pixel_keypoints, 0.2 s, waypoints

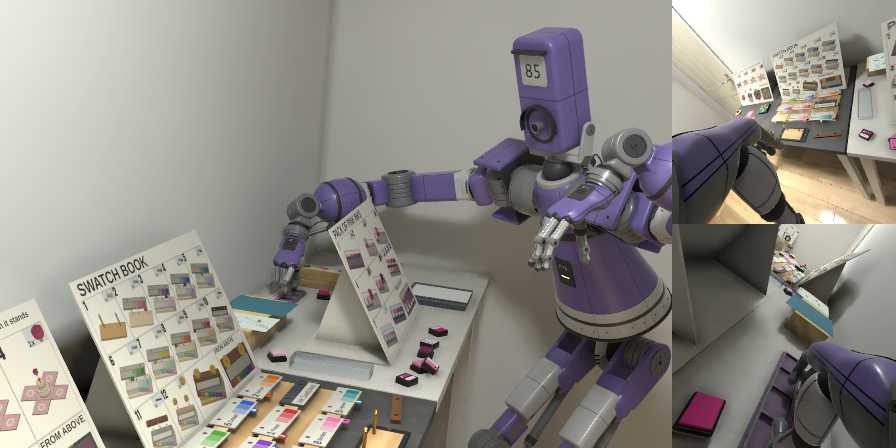R -113 172 2114, -8 98 21, -27 18 -95, 29, tips 16 16 107, 16 78 108, 6 44 74, -10 40 66. L 390 62 1475, -8 98 21, 87 -3 49, 96, tips 15 12 123, 21 -106 124, 4 -106 125, -13 -107 122. Base. Camera 625, 8 -98 -21

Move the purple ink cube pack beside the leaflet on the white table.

R457538501457603503450611499t500500500i500500500m500500500r500500500 L731450500
